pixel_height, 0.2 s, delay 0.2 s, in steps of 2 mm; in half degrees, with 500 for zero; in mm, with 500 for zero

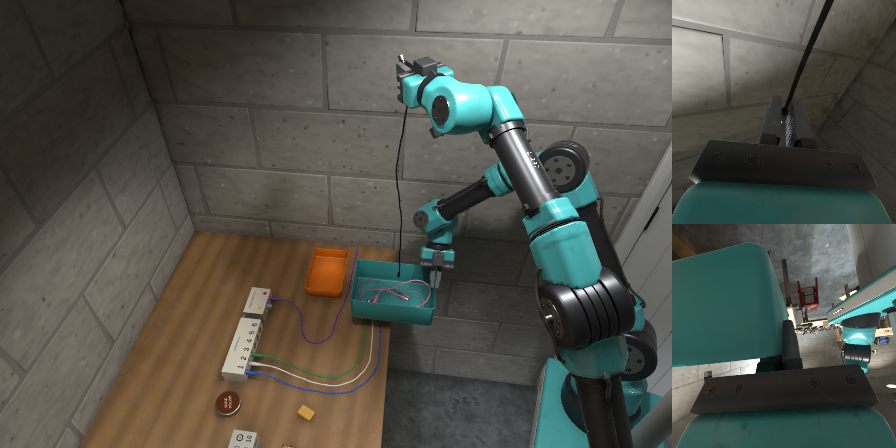R 267 1081 893, -10 77 -63, 99 1 -15, 3. L 132 424 902, -38 6 92, -92 8 -38, 11. Camera 2021, -2 68 73, 100 2 0

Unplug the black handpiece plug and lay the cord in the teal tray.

R433282471500500501498 L399096767479501491489
